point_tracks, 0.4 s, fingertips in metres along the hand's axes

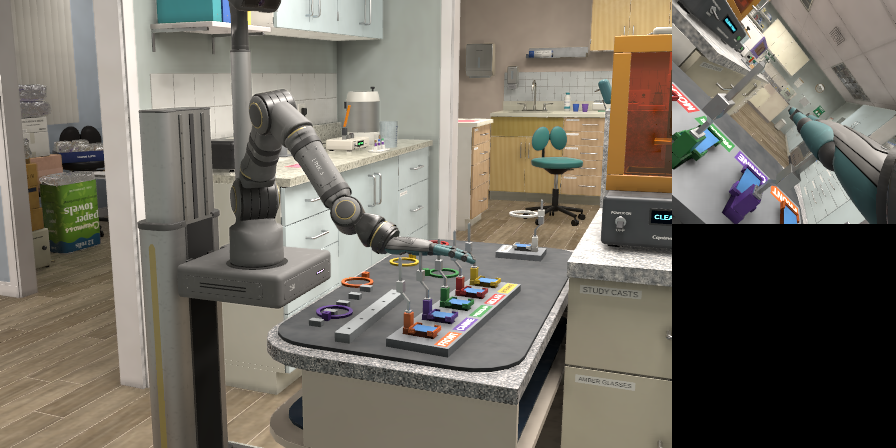R 189 112 1409, 41 91 -5, 77 -38 -52, 25, tips 46 87 62, 23 120 81, 4 129 86. Base. Camera 481, -1 -98 -19
0: (408.9, 224.7, 1.415)
1: (425.4, 286.4, 1.420)
2: (445.2, 278.5, 1.397)
3 thumb: (0.046, 0.087, 0.062)
4 index: (0.023, 0.120, 0.081)
5 middle: (0.004, 0.129, 0.086)
base: (0.000, 0.000, 0.000)

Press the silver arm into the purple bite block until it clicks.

0: (397.2, 209.2, 1.370)
1: (414.9, 272.8, 1.375)
2: (435.0, 264.3, 1.352)
5 middle: (0.004, 0.129, 0.085)
